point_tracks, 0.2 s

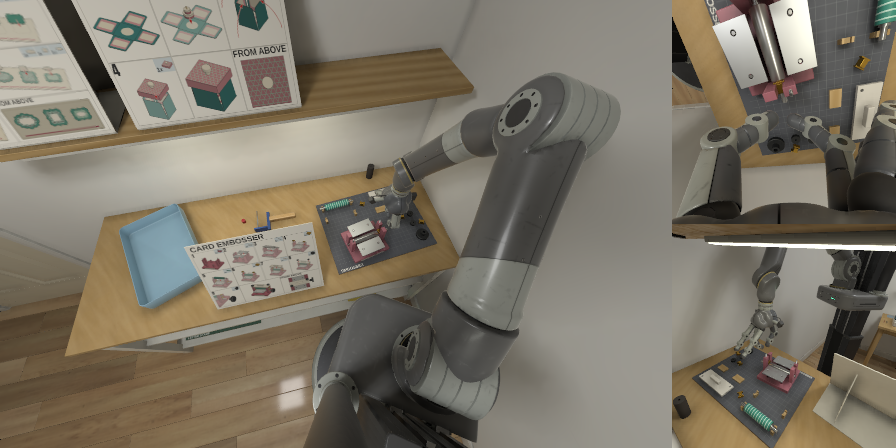R 211 -26 953, -1 49 87, -8 -87 48, 10, tips 0 -20 174, 30 122 160, 0 14 175, -30 120 161. Base. Head 20 61. Camera 978, 0 -49 -87
0: (395.2, 199.2, 0.848)
1: (389.1, 219.8, 0.945)
2: (387.7, 213.3, 0.960)
3: (0.000, -0.020, 0.174)
4: (0.030, 0.122, 0.160)
5: (0.000, 0.014, 0.175)
6: (-0.030, 0.120, 0.161)
base: (0.000, 0.000, 0.000)
head: (0.352, 1.058)

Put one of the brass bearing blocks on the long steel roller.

0: (396.0, 201.2, 0.867)
1: (390.6, 222.9, 0.960)
2: (386.1, 214.4, 0.980)
3: (0.000, -0.024, 0.176)
4: (0.030, 0.125, 0.156)
5: (0.000, 0.021, 0.178)
6: (-0.030, 0.124, 0.157)
